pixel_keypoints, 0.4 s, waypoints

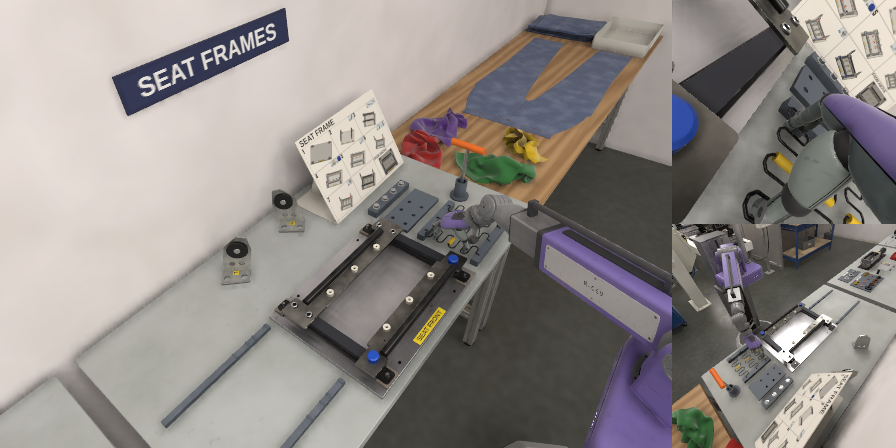R 344 56 1353, 13 66 74, -78 -40 49, 84, tips 15 -1 122, 21 98 121, 4 97 123, -8 31 78, -18 32 70. Base. Camera 999, -4 -73 -68

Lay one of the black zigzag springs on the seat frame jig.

R614486500627536502598516499t501502499i500500500m500498500r500500500l500500500 B500500500
